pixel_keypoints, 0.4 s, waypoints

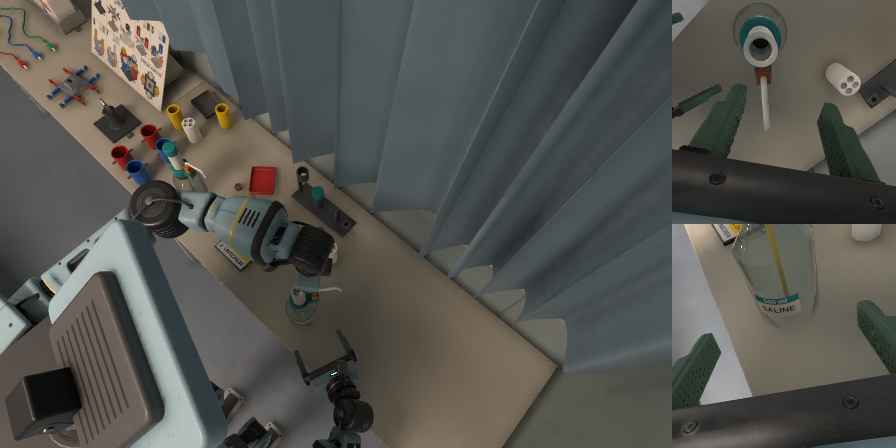R -44 316 1170, -40 -57 72, 90 -40 19, 110. L -61 117 1027, -8 33 94, 11 -93 34, 58. Base. Camera 1282, 1 -42 -91

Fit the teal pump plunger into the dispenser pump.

R510749487468714493511678495 L472530565480511554459547573 B500500500
